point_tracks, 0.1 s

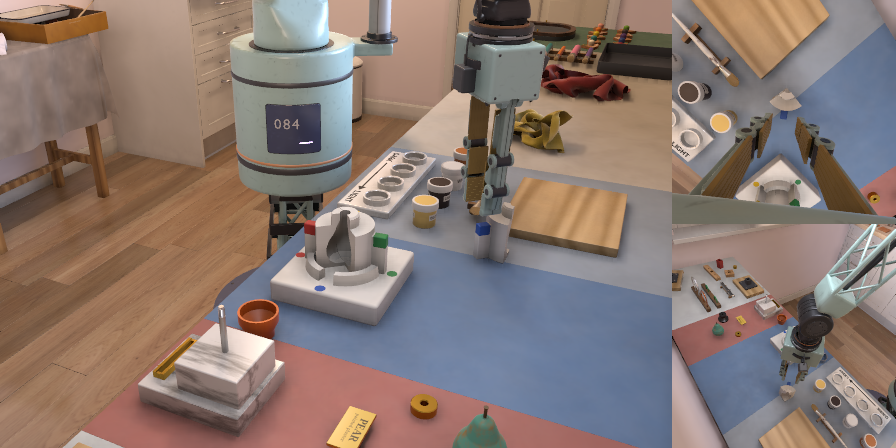R 233 -49 1046, 0 89 46, 28 44 -85, 44. Base. Camera 558, 0 -89 -46
0: (490.0, 119.0, 0.991)
1: (472.7, 184.1, 1.074)
2: (491.8, 200.2, 1.019)
base: (0.000, 0.000, 0.000)

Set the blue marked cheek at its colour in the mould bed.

0: (487.8, 136.7, 1.004)
1: (471.1, 199.7, 1.086)
2: (489.8, 216.4, 1.032)
